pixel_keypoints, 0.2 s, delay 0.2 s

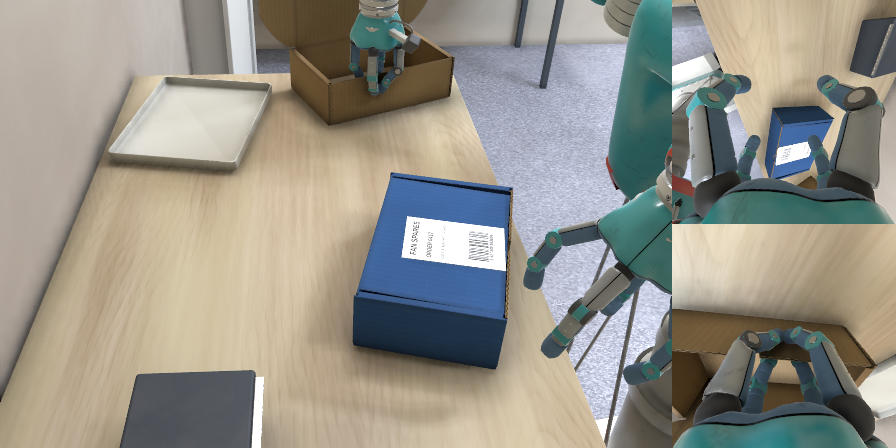R 65 -228 1144, 0 78 62, -98 -14 17, 5, tips 0 -8 123, 7 0 123, 0 10 124, -9 0 123. L 201 80 562, -38 72 58, -68 21 -70, 90, tips 0 51 124, 51 0 123, 0 -51 123, -52 0 124. Base. Camera 573, 0 -79 -61

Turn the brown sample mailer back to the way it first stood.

R557184505559289507547290502t500518488i478500483m500475482r522500485 L844484500714680497774615503t500500500i500500500m500500500r500500500 B500500500
